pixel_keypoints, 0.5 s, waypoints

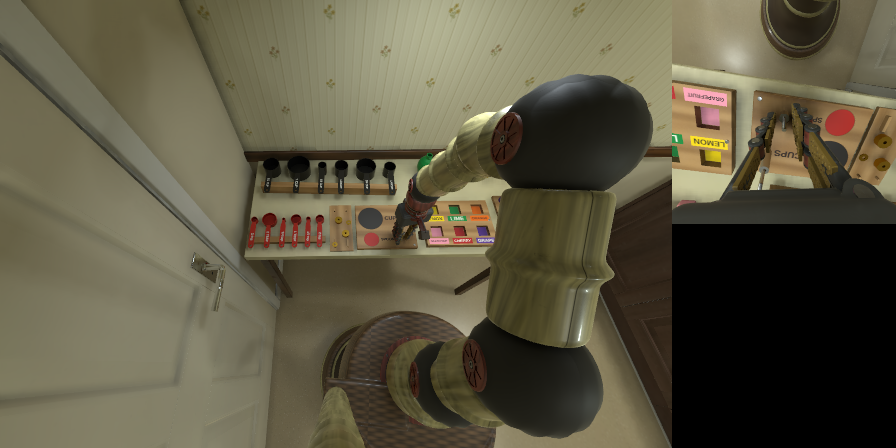R 222 39 910, 0 47 88, -98 19 -10, 26. Camera 866, 0 -46 -89

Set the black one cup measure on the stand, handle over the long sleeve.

R576475445575502453557507451
